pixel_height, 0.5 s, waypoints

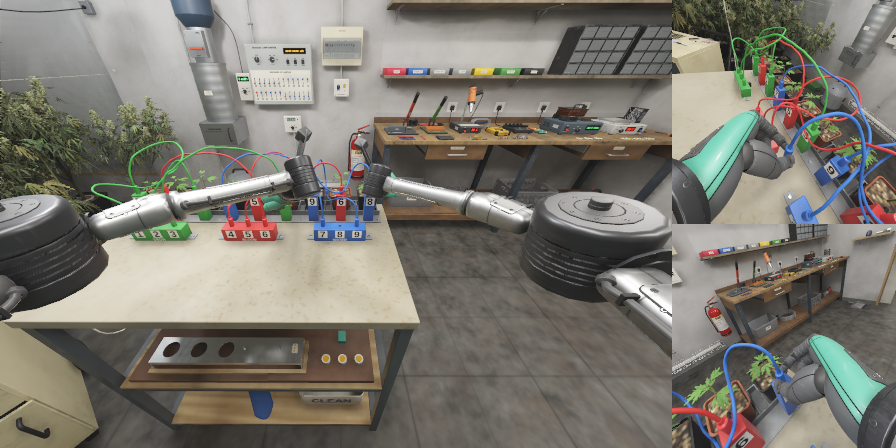R 113 324 650, -32 67 67, 87 -8 49, 4, tips 14 35 124, 15 62 126, 7 45 62, -10 43 55, -22 42 50. L -130 298 541, 16 70 69, 98 -5 -18, 1, tips 15 -36 124, 15 -59 126, 7 -45 62, -10 -44 56, -22 -41 51. Base. Head 0 28. Camera 450, 0 58 81, 100 0 0

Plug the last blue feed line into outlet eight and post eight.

R377184152500500500508t501493500i500504499m500499508r501496508l501497507 L293199150500500500499t501486495i503516495m500500500r500500500l501501501 B500500500
